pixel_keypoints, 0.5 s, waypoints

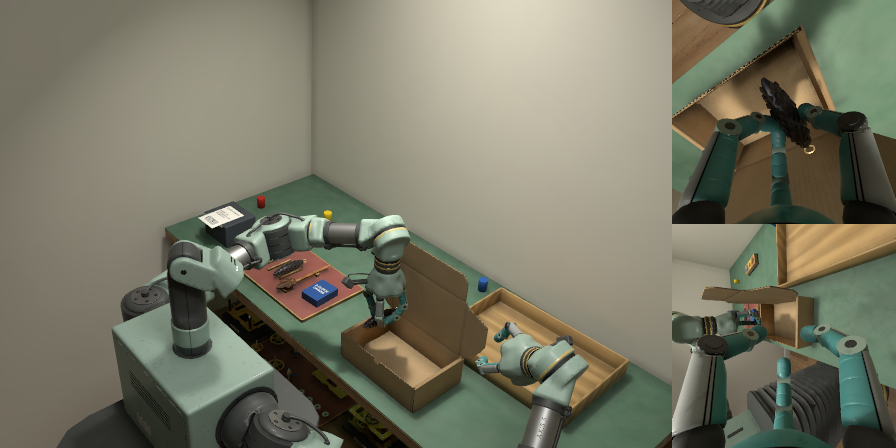R 323 260 1452, -22 7 97, -13 99 -10, 44, tips 0 -31 147, 26 15 147, -26 15 147. L 111 226 1731, -3 85 52, -64 -42 65, 19, tips 0 26 147, 6 -11 141, -6 -11 140. Base. Camera 2016, 2 -85 -52

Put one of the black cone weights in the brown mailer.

R688701500661666500657719500i500500500m500500500 L554583493547641491554648496t500466482i482519483m518519483 B500500500
